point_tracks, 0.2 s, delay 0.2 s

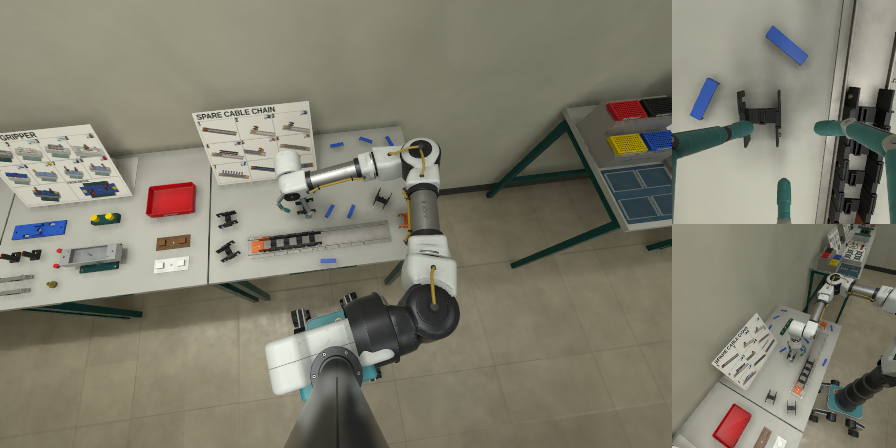R -138 -60 1118, 1 37 93, -32 88 -35, 74, tips 0 -43 199, 37 22 199, -38 22 199. Base. Camera 1095, 0 -36 -93
0: (294.8, 192.9, 1.007)
1: (303.4, 197.0, 1.135)
2: (294.5, 218.1, 1.102)
3: (0.000, -0.043, 0.199)
4: (0.037, 0.022, 0.199)
5: (-0.038, 0.022, 0.199)
base: (0.000, 0.000, 0.000)

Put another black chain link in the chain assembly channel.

0: (293.5, 186.6, 1.037)
1: (301.8, 191.0, 1.165)
2: (293.4, 211.5, 1.133)
3: (0.000, -0.044, 0.200)
5: (-0.037, 0.022, 0.199)
